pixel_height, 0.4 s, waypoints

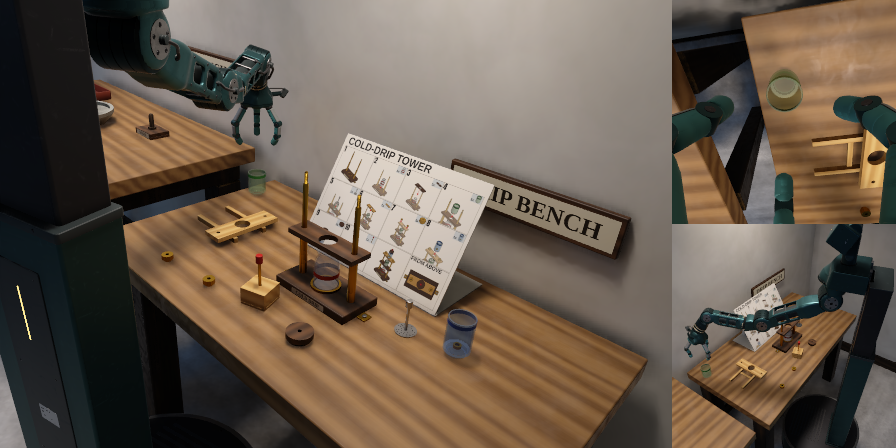R -201 507 1527, 0 100 0, 13 0 -99, 93, tips 0 -55 153, 47 27 152, -47 27 152. Base. Camera 687, 3 45 89, 100 -6 0

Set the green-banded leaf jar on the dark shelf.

R256160105500500500501t500499500i500500500m499500500 B500500500
